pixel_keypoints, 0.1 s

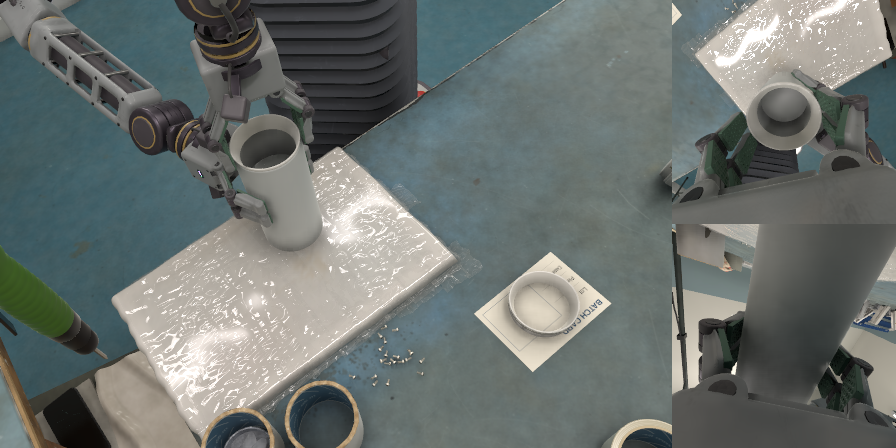R -71 -53 797, 83 41 -39, 55 -74 39, 89. L -89 -106 722, 12 53 84, -93 36 -10, 88. Camera 742, -12 -53 -84

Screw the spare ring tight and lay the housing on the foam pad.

R381392500425479503467401498 L402260501388387506466355496
